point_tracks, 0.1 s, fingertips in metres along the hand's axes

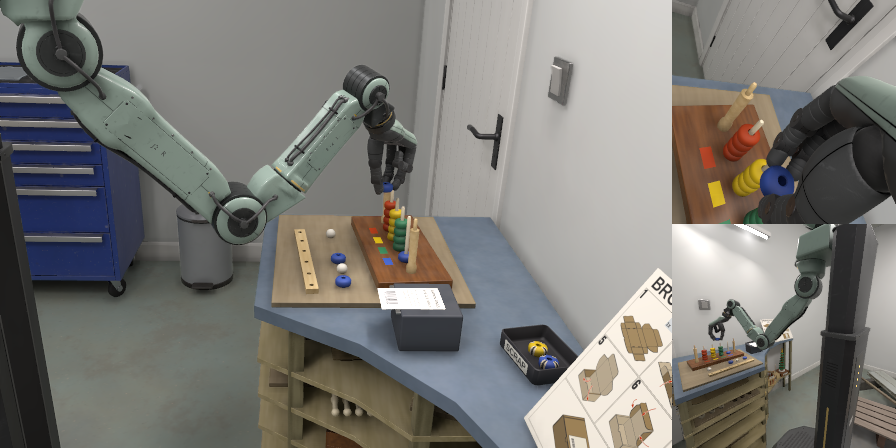R 109 -90 1401, -3 92 40, 61 -30 73, 25, tips 20 33 149, 31 77 150, 7 77 150, -13 51 68. Base. Camera 1474, 4 -92 -39
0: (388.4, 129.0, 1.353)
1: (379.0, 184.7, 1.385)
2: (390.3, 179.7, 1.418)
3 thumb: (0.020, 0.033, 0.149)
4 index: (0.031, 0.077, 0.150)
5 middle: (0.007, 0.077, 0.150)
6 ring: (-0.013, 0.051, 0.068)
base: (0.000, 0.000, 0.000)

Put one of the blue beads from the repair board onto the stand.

0: (403.7, 134.2, 1.314)
1: (395.3, 190.6, 1.350)
2: (403.4, 187.3, 1.371)
3 thumb: (0.021, 0.048, 0.145)
4 index: (0.030, 0.069, 0.148)
5 middle: (0.007, 0.070, 0.147)
